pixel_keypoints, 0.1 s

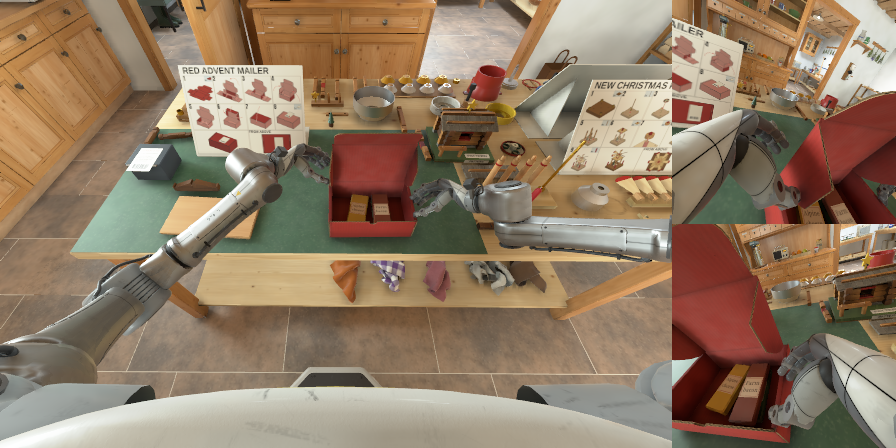R 232 -54 747, -72 41 57, 13 -72 68, 46, tips 13 19 135, 25 81 135, 6 82 136, -11 82 132. L -30 -156 751, 82 33 47, 1 82 -58, 59, tips 12 -13 134, 25 -88 135, 6 -88 135, -12 -88 131. Base. Head 0 54. Camera 1428, 0 -58 -81

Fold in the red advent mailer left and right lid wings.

R616447516577487523576466513t500503500i499501500m501500499r500500500 L457391492496427506494406493t502482498i499508500m500504499r500504500 B500500500
